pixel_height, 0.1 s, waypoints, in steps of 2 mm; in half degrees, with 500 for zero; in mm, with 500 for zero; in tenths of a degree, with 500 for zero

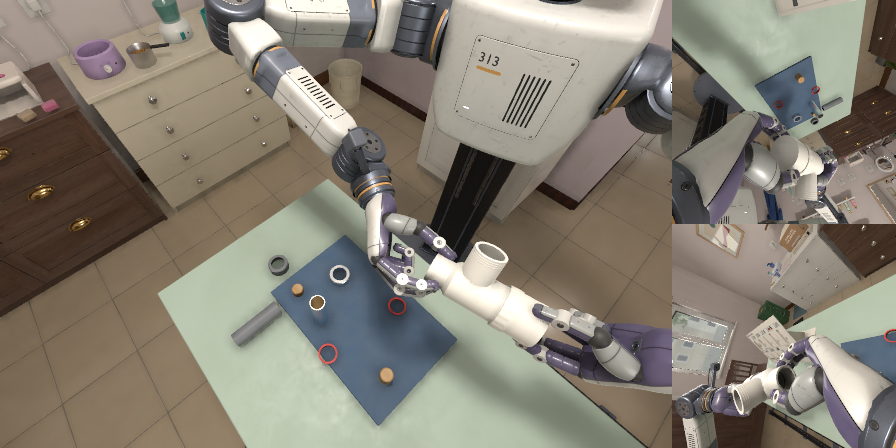R 121 406 195, 82 1 -57, -54 37 -76, 32, tips 14 22 124, 24 68 125, 6 70 124, -10 43 56, -22 42 51. L 226 409 123, -82 0 57, 0 -100 0, 47, tips 15 -15 124, 24 -78 125, 6 -77 125, -10 -43 56, -22 -42 51. Base. Camera 1529, -3 83 56, 100 4 0

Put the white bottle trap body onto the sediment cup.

R435269562539500474486t505538486i498482495m500480492r500500500l501500500 L531321560500500500486t503460487i498521496m500520494r500500500l501501501 B500500500
